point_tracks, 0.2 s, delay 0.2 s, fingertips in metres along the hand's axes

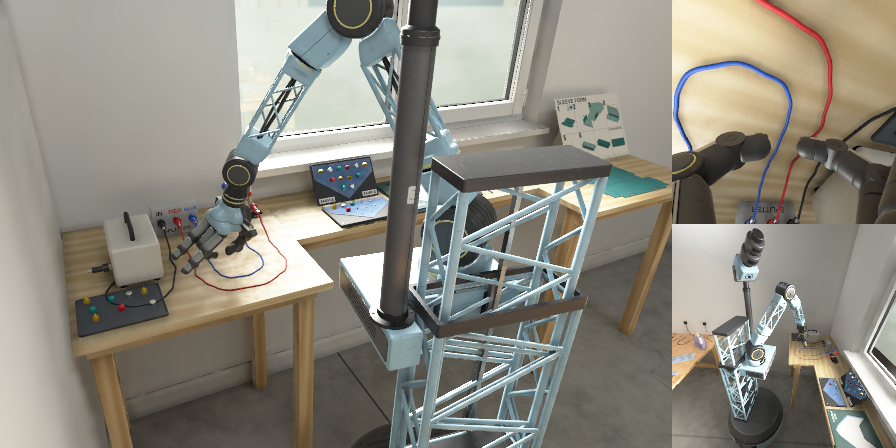R -313 84 1389, -30 80 52, -70 19 -69, 25, tips 0 -25 158, 30 125 157, 0 23 160, -30 122 159. Base. Camera 773, 3 -89 -46
0: (228.4, 218.3, 1.326)
1: (227.2, 251.7, 1.404)
2: (213.1, 255.6, 1.373)
3 thumb: (0.000, -0.025, 0.158)
4 index: (0.030, 0.125, 0.157)
5 middle: (0.000, 0.023, 0.160)
6 ring: (-0.030, 0.122, 0.159)
base: (0.000, 0.000, 0.000)

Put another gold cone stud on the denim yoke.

0: (187.9, 228.1, 1.275)
1: (188.6, 262.6, 1.352)
2: (174.1, 267.9, 1.318)
3 thumb: (0.000, -0.026, 0.158)
6 ring: (-0.030, 0.126, 0.155)
